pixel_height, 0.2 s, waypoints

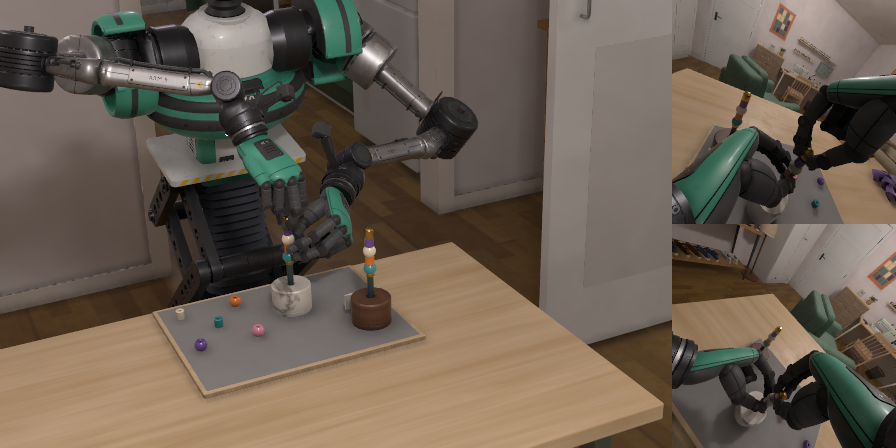R -110 717 1616, 1 100 1, 67 1 -74, 4, tips 15 36 124, 23 56 125, 6 55 125, -9 40 59, -21 39 53. L -103 769 1616, -76 42 -50, -55 -1 83, 8, tips 14 -34 124, 24 -56 125, 6 -58 125, -10 -43 56, -22 -42 51. Base. Camera 884, -2 41 91, 100 4 0

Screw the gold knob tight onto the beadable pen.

R286218166500558501496t502513496i499493497m500494497r500500499l500501498 L292248114500500500492t500489496i499504499m500507497r499500500l501501500 B500500500
